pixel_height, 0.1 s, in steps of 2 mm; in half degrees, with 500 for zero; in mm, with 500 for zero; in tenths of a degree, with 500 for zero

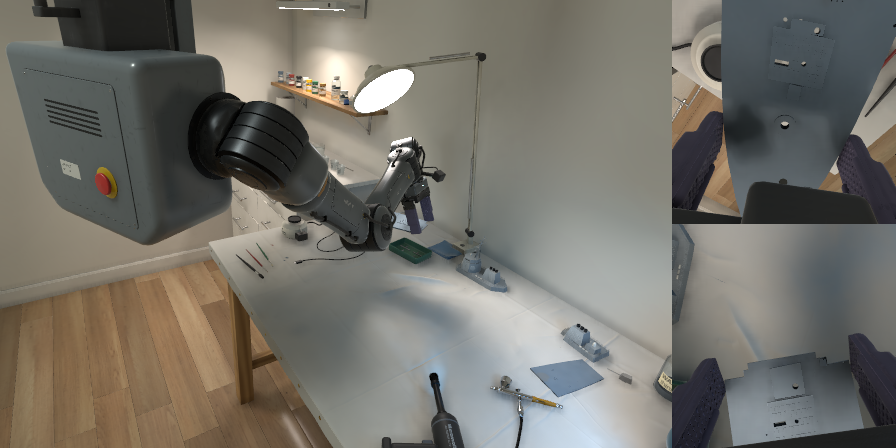R 270 516 1077, 32 93 -20, -52 0 -85, 91. L -171 521 1343, 0 100 1, -52 1 -85, 86. Base. Camera 1496, 2 44 90, 100 -5 0

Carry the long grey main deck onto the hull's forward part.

R421222490500499500496 L278183488500499500496 B486557490
